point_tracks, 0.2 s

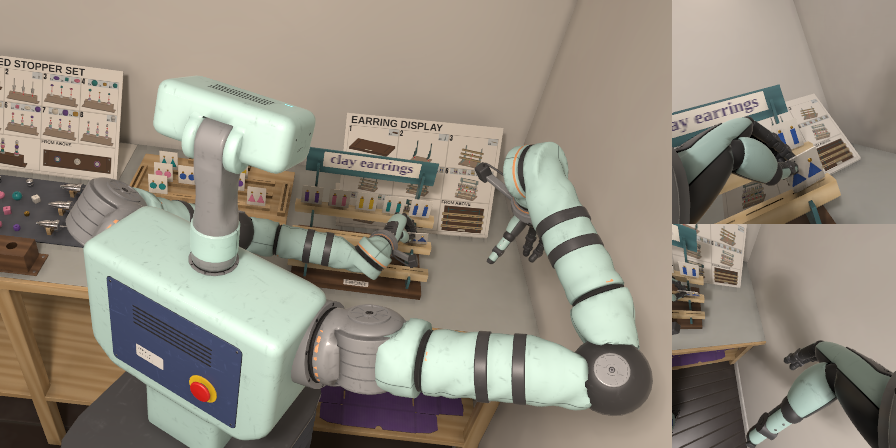R 290 52 1014, -34 79 51, 79 -6 61, 81, tips 13 -10 103, 18 89 104, 3 90 105. L 177 23 1436, 52 26 82, -7 96 -27, 0, tips 13 -34 104, 18 -44 105, 4 -44 105. Base. Camera 1089, 11 -75 -65
0: (548.1, 195.6, 0.953)
1: (491.3, 257.5, 0.984)
2: (528.9, 252.2, 1.045)
3: (0.013, -0.010, 0.103)
4: (0.018, 0.089, 0.104)
5: (0.003, 0.090, 0.105)
10: (388.1, 218.9, 1.338)
11: (410.8, 236.9, 1.433)
12: (411.1, 228.6, 1.438)
13: (0.013, -0.034, 0.104)
14: (0.018, -0.044, 0.105)
15: (0.004, -0.044, 0.105)
base: (0.000, 0.000, 0.000)

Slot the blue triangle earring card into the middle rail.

0: (548.1, 195.6, 0.953)
1: (491.4, 257.5, 0.984)
2: (529.0, 252.2, 1.045)
10: (388.2, 210.4, 1.347)
11: (410.4, 233.8, 1.437)
12: (410.5, 226.0, 1.445)
13: (0.014, -0.044, 0.100)
14: (0.017, -0.040, 0.103)
15: (0.004, -0.041, 0.103)
